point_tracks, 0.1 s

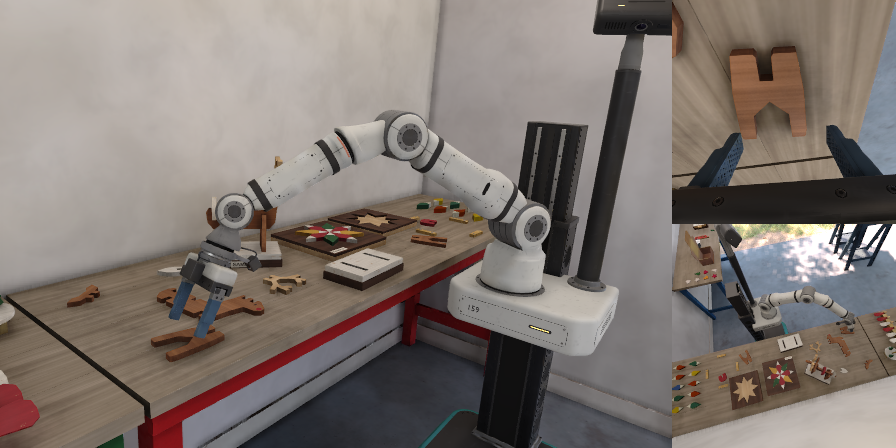R -278 184 942, -37 92 -9, 71 22 -67, 84. Base. Camera 490, 5 -96 -26
0: (212.4, 261.4, 0.953)
1: (173.6, 311.4, 0.977)
2: (201.7, 331.0, 0.907)
base: (0.000, 0.000, 0.000)

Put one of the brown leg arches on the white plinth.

0: (218.0, 254.2, 0.968)
1: (178.5, 301.9, 1.000)
2: (208.3, 323.6, 0.918)
